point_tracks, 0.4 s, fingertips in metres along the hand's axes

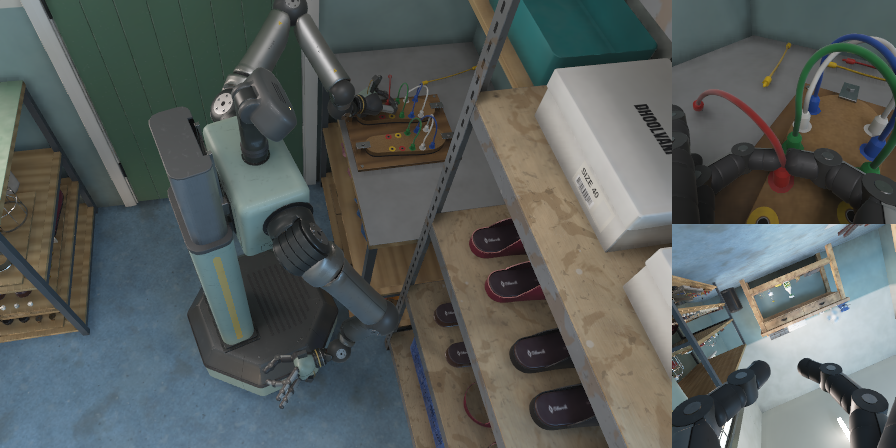R -209 478 1679, -94 30 -15, 31 61 -73, 22, tips 0 -21 145, 23 103 129, 0 19 147, -23 103 129. L 188 -416 1772, 75 -25 61, 57 71 -42, 0, tips 0 9 125, 23 -86 142, 0 -7 127, -23 -79 145. Base. Camera 2089, 4 -54 -84
0: (304.8, 361.6, 1.697)
1: (267.1, 369.1, 1.694)
2: (270.1, 380.0, 1.663)
3 thumb: (0.000, -0.021, 0.145)
4 index: (0.023, 0.103, 0.129)
5 middle: (0.000, 0.019, 0.147)
6 ring: (-0.023, 0.103, 0.129)
10: (365.6, 102.0, 1.699)
11: (393.3, 99.8, 1.768)
12: (389.6, 96.1, 1.776)
13 thumb: (0.000, 0.009, 0.125)
14 index: (0.023, -0.086, 0.142)
15 middle: (0.000, -0.007, 0.127)
16 ring: (-0.023, -0.079, 0.145)
base: (0.000, 0.000, 0.000)

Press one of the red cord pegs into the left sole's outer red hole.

0: (304.9, 361.4, 1.697)
1: (267.3, 369.0, 1.694)
2: (270.2, 379.8, 1.663)
5 middle: (0.000, 0.019, 0.146)
10: (365.1, 101.8, 1.699)
11: (392.6, 99.8, 1.769)
12: (388.9, 96.1, 1.777)
13 thumb: (0.000, 0.010, 0.127)
14 index: (0.023, -0.101, 0.131)
15 middle: (0.000, -0.005, 0.127)
16 ring: (-0.023, -0.093, 0.137)
